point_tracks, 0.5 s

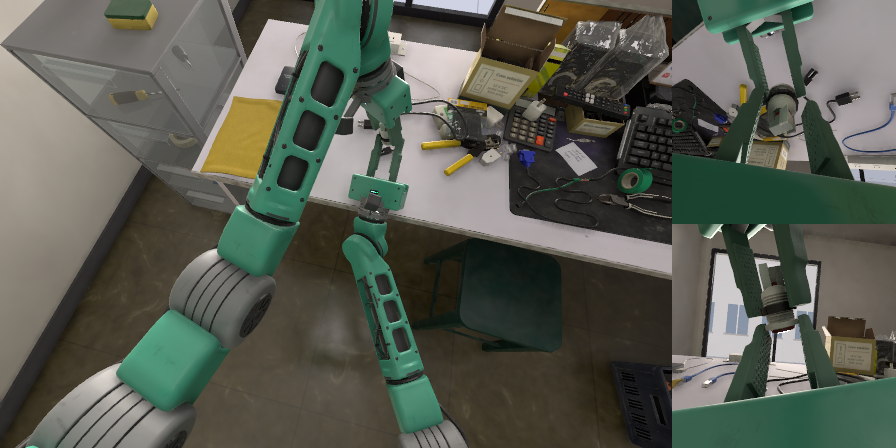R 109 -175 525, 19 -95 -25, 86 28 -42, 31. L 98 -174 508, 34 28 90, -57 -70 43, 43. Base. Camera 548, 0 -36 -93
0: (376.3, 193.8, 0.555)
1: (378.2, 132.8, 0.536)
2: (402.5, 136.5, 0.514)
10: (373.2, 85.9, 0.400)
11: (375.8, 123.5, 0.522)
12: (397.2, 141.7, 0.495)
base: (0.000, 0.000, 0.000)

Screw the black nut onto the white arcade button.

0: (376.4, 193.8, 0.555)
1: (385.4, 133.9, 0.530)
2: (395.0, 135.3, 0.521)
10: (373.7, 86.3, 0.400)
11: (374.5, 135.2, 0.516)
12: (398.4, 130.1, 0.501)
